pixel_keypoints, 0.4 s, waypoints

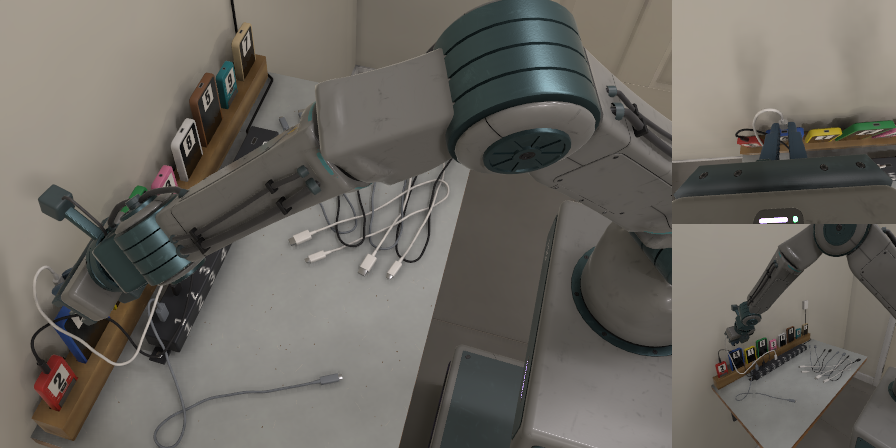R -311 70 809, -67 25 70, 29 -78 56, 11. Base. Camera 891, -1 -58 -81

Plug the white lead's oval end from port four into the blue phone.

R280565515233608519242587511 B500500500
